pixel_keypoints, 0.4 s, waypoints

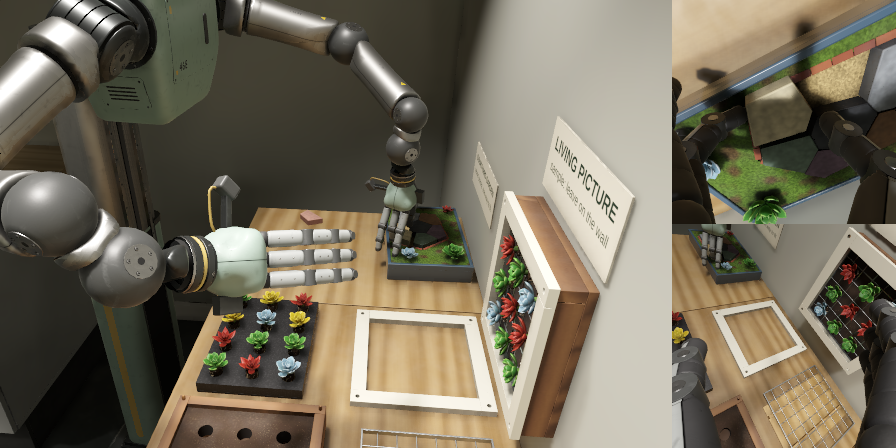R -45 44 666, 68 1 74, 73 -9 -67, 126, tips 0 -75 145, 23 74 147, 0 74 147, -23 74 147. L 167 16 1305, 7 80 60, 53 -54 65, 59, tips 0 39 145, 23 -84 142, 0 -37 147, -23 -86 142. Base. Camera 721, 1 -87 -49

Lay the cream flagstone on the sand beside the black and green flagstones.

R387556500428554500506545500 L567448504573495502560519506t500501500i500500500m500501500r500502501 B500500500
